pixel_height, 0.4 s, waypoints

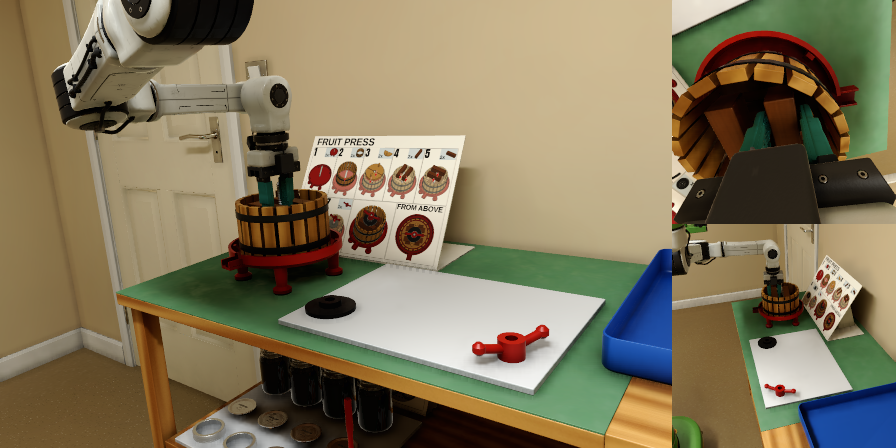R -134 235 1120, 0 100 0, -73 0 -68, 37. Base. Camera 391, -2 24 97, 100 7 0

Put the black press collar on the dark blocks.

R275170235500496500521
